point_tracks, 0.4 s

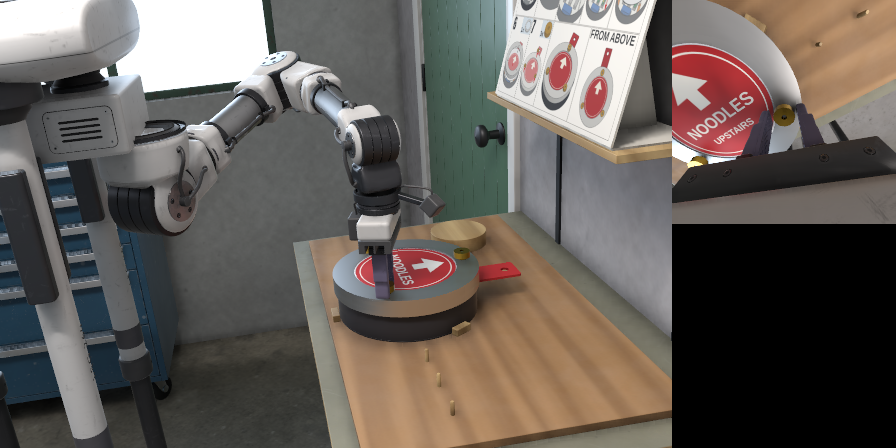R 74 91 1051, 10 93 35, -22 36 -91, 33. Base. Camera 564, -10 -93 -35
0: (377.8, 208.7, 1.009)
1: (386.4, 275.3, 1.075)
2: (381.0, 290.8, 1.027)
base: (0.000, 0.000, 0.000)

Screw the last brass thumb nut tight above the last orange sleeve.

0: (377.5, 209.0, 1.009)
1: (371.3, 278.5, 1.070)
2: (396.4, 287.9, 1.032)
